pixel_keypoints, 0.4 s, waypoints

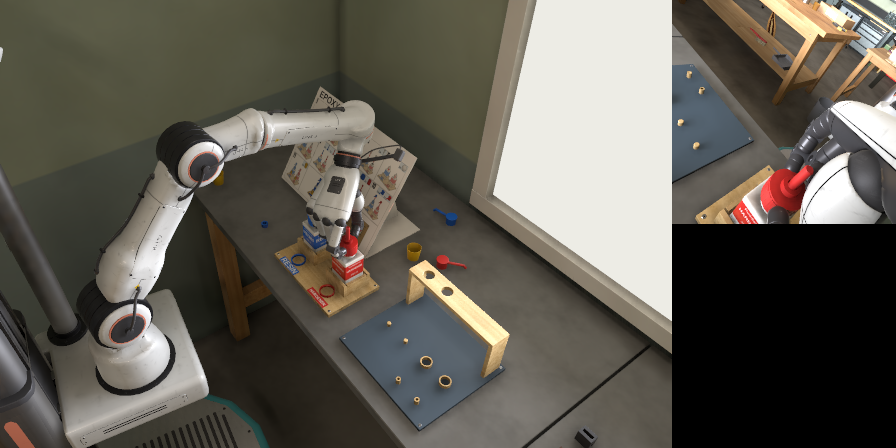R 27 56 1392, 11 80 60, -47 57 -67, 24, tips 23 34 155, 24 95 157, 9 64 89, -14 61 80, -31 60 72. Base. Camera 1942, -1 -73 -68

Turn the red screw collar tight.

R510470503516533493504535509t501511497i501490497m500500500r500500500l501500500 B500500500
